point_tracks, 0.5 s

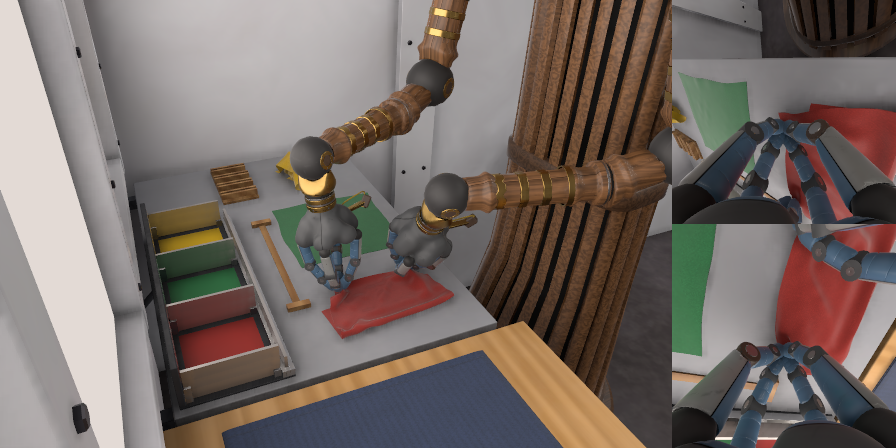R 4 121 1210, 18 87 47, -12 49 -86, 0, tips 0 -11 179, 10 -1 181, 0 8 180, -12 1 180. L 155 84 1278, -16 48 86, 89 46 -9, 0, tips 0 9 179, 10 0 181, 0 -10 181, -13 -4 180. Base. Camera 794, -2 -84 -54
0: (326.5, 231.3, 1.154)
1: (337.4, 277.5, 1.219)
2: (336.3, 282.9, 1.201)
3: (0.000, -0.011, 0.179)
4: (0.010, -0.001, 0.181)
5: (0.000, 0.008, 0.180)
6: (-0.012, 0.001, 0.180)
10: (419.9, 236.0, 1.174)
11: (408.4, 262.8, 1.277)
12: (400.4, 258.7, 1.278)
13: (0.000, 0.009, 0.179)
14: (0.010, 0.000, 0.181)
15: (0.000, -0.010, 0.181)
16: (-0.013, -0.004, 0.180)
base: (0.000, 0.000, 0.000)

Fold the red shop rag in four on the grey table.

0: (328.1, 225.5, 1.126)
1: (338.6, 271.9, 1.194)
2: (337.6, 277.6, 1.177)
3: (0.000, 0.003, 0.171)
4: (-0.013, 0.000, 0.167)
5: (0.000, -0.013, 0.167)
6: (0.009, 0.000, 0.167)
10: (421.7, 223.7, 1.143)
11: (410.3, 253.5, 1.244)
12: (402.0, 249.3, 1.246)
13: (0.000, -0.004, 0.171)
14: (-0.012, 0.000, 0.166)
15: (0.000, 0.013, 0.166)
16: (0.008, 0.000, 0.167)
